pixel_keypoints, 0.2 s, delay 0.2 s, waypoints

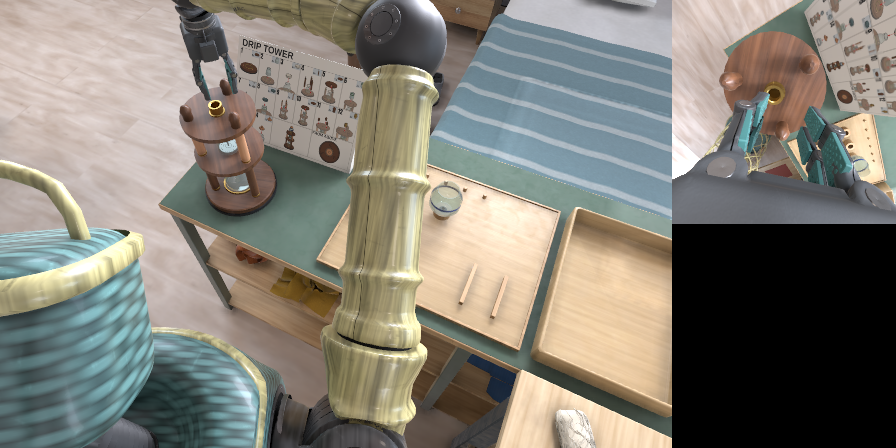R -266 -316 1021, 2 55 83, 94 -30 17, 49. Camera 1065, -2 -55 -84

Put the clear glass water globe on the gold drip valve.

R389216484384294485417282486
